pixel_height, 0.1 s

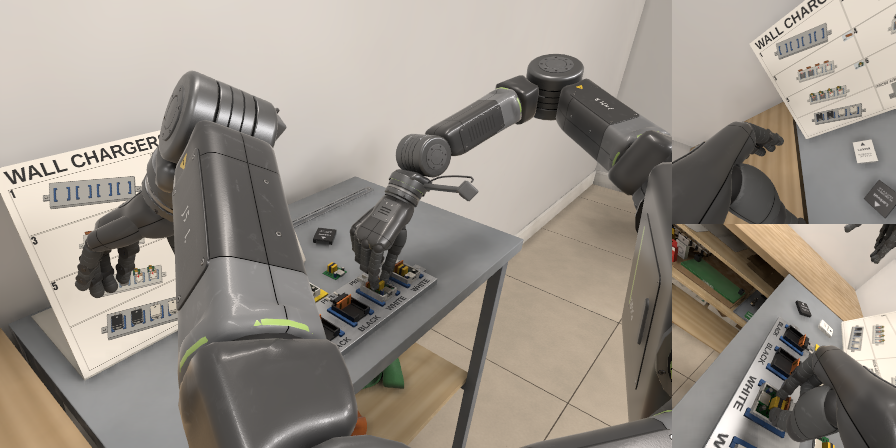R 88 485 697, -3 100 -3, -68 -5 -73, 2, tips 15 34 125, 16 59 126, 7 44 65, -10 42 58, -21 41 53. L -174 316 424, 0 100 0, 91 0 -42, 96, tips 15 12 123, 21 -106 124, 4 -106 125, -13 -107 122, -28 -104 102. Base. Camera 525, 1 48 88, 100 -3 0

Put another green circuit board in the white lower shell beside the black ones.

R377279039500500496498t502510498i502490497m500500501r500500500l500500500 L159290208 B500500500
